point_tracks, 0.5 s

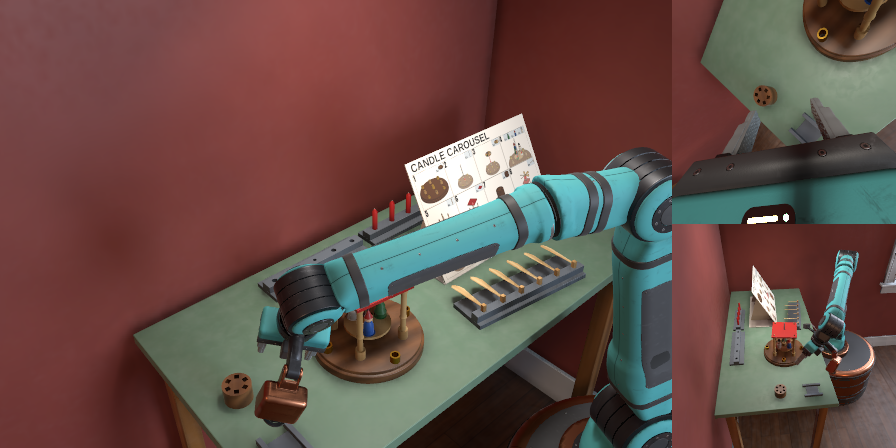R -88 218 1089, -22 49 84, 97 19 14, 72. Camera 961, -4 -83 -56
0: (295.6, 323.5, 0.987)
1: (258.4, 343.7, 1.082)
2: (310.2, 352.2, 1.095)

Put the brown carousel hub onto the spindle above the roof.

0: (239.5, 318.4, 1.083)
1: (232.8, 347.6, 1.187)
2: (258.9, 380.5, 1.126)
